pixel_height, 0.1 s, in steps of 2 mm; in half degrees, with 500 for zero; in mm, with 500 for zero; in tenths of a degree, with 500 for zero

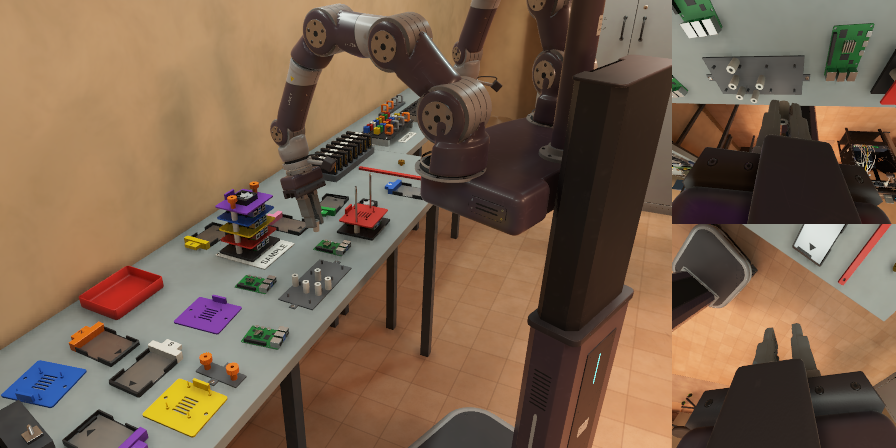R 338 537 1532, 0 100 0, -21 0 98, 21. L -75 626 1193, 23 95 -22, 67 1 75, 14. Base. Camera 1604, -2 47 88, 100 4 0

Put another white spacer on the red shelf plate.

R460132533 L324201502501472500487 B500500500
